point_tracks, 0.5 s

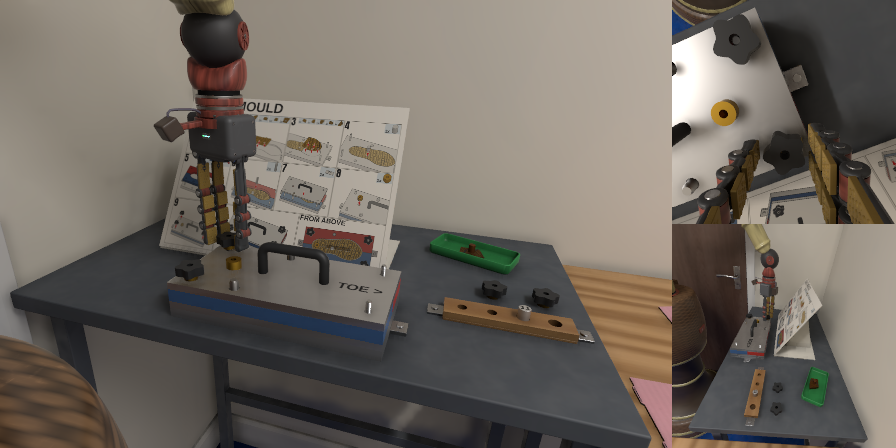R -165 14 631, -3 94 35, -80 -23 55, 44. Camera 320, 3 -94 -35
0: (222.4, 154.4, 0.589)
1: (241.8, 237.0, 0.614)
2: (214.3, 226.9, 0.649)

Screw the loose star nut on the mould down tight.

0: (223.1, 154.2, 0.589)
1: (248.7, 229.0, 0.644)
2: (206.5, 234.4, 0.618)
